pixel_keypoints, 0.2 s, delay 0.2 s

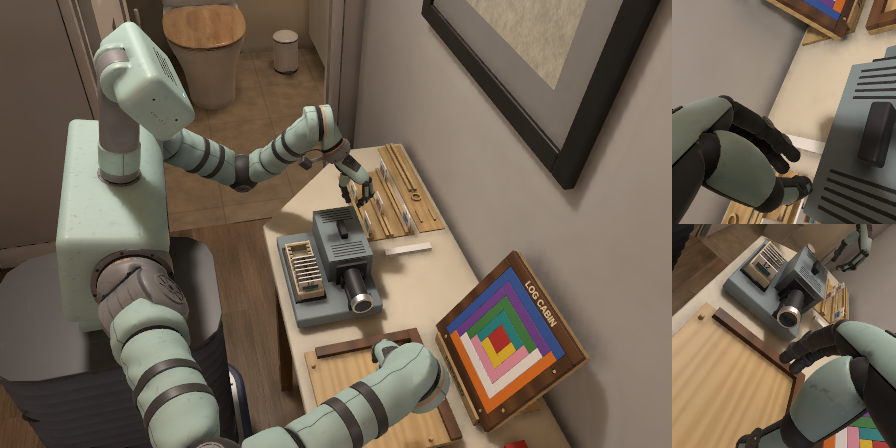R 77 261 936, -5 70 71, -9 -71 70, 68, tips 13 -1 104, 18 80 105, 4 79 105. L 42 -54 1281, -4 72 69, -94 -26 22, 13, tips 13 -26 104, 17 -52 105, 3 -52 105. Base. Camera 1013, 5 -71 -71

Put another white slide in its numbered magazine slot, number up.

R552670500548768498541693502t500499501i500500500 L532401526522460523533462528t500500500i500500500m500500500 B500500500
